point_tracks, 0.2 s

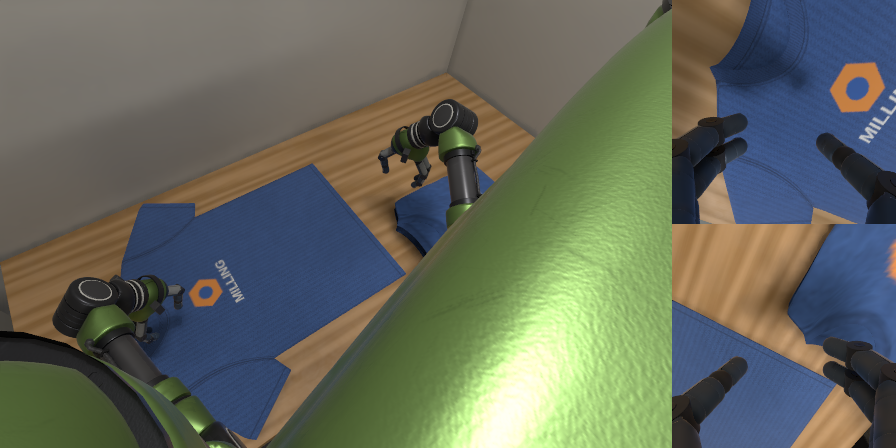R 170 -130 994, -4 48 88, 91 37 -16, 65, tips 0 -40 146, 12 41 147, -12 41 147. L -378 207 842, -5 54 84, 56 -68 47, 59, tips 0 37 145, 12 -39 146, -12 -39 146. Base. Camera 1769, 3 -57 -82
0: (409.7, 142.6, 0.889)
1: (384.8, 167.6, 1.001)
2: (415.3, 178.9, 0.987)
3: (0.000, -0.040, 0.146)
4: (0.012, 0.041, 0.147)
5: (-0.012, 0.041, 0.147)
10: (143.5, 296.4, 0.741)
11: (177.3, 302.9, 0.860)
12: (150.0, 331.4, 0.823)
13: (0.000, 0.037, 0.145)
14: (0.012, -0.039, 0.146)
15: (-0.012, -0.039, 0.146)
base: (0.000, 0.000, 0.000)

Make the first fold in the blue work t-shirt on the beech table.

0: (404.6, 153.2, 0.891)
1: (381.2, 177.3, 1.002)
2: (409.5, 189.3, 0.987)
3: (0.000, -0.039, 0.146)
4: (0.012, 0.039, 0.147)
5: (-0.012, 0.039, 0.147)
10: (138.9, 304.3, 0.732)
11: (171.8, 307.8, 0.854)
12: (147.3, 342.1, 0.810)
13: (0.000, 0.041, 0.145)
14: (0.012, -0.040, 0.147)
15: (-0.012, -0.040, 0.147)
